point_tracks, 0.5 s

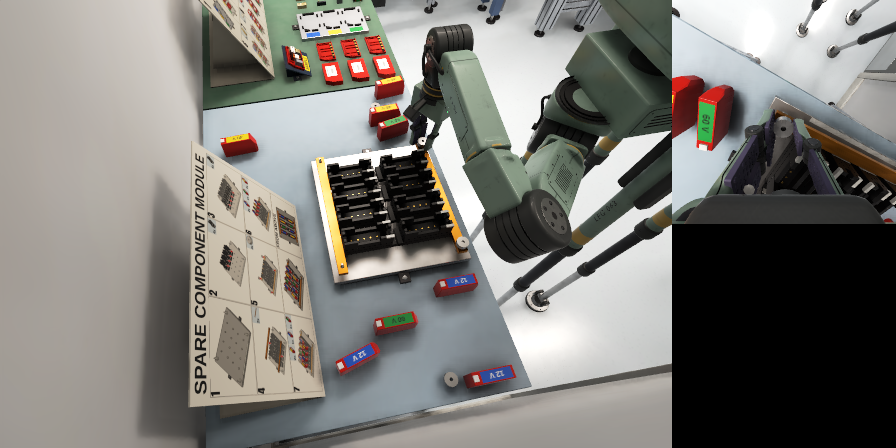R 214 -206 879, 2 50 87, 64 66 -40, 23. Base. Camera 1596, -2 -49 -87
0: (433.1, 99.2, 0.776)
1: (416.2, 133.5, 0.888)
2: (429.1, 143.4, 0.871)
base: (0.000, 0.000, 0.000)

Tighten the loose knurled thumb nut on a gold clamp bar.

0: (433.3, 99.0, 0.776)
1: (425.2, 132.8, 0.889)
2: (419.1, 143.5, 0.872)
